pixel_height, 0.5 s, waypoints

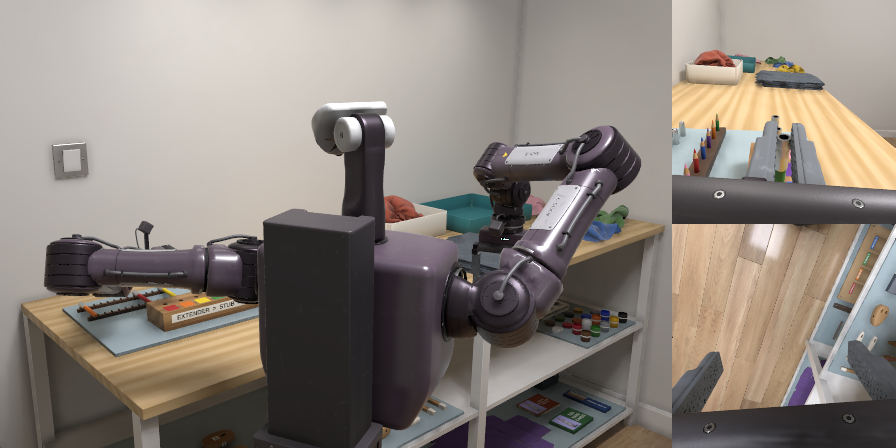R 364 480 1386, 0 100 0, -91 0 41, 110. L -307 468 1563, 83 0 56, 56 0 -83, 11. Base. Camera 621, 0 24 97, 100 0 0

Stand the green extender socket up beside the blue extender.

R503283141500500500500 L207266121500500500489 B500500500
